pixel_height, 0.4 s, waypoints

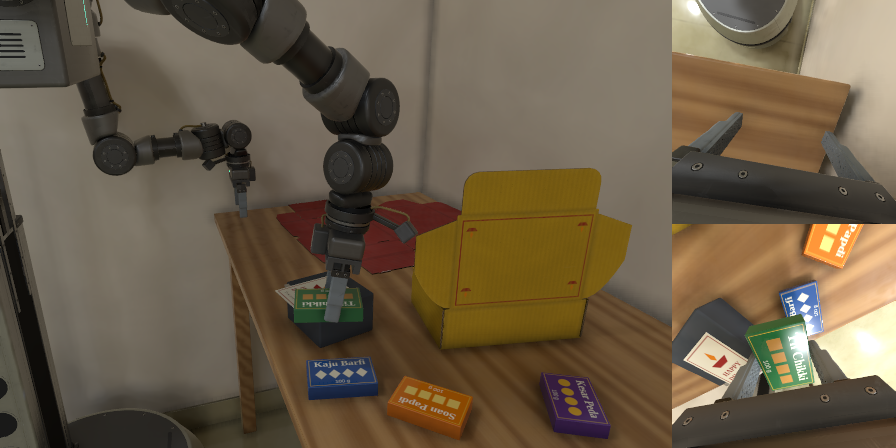R -6 359 661, -17 98 0, 3 0 -100, 64. L -273 436 1362, 0 100 0, -28 0 96, 110. Base. Camera 475, 0 34 94, 100 0 0

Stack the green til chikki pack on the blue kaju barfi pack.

R342352052500493500494 L240206038
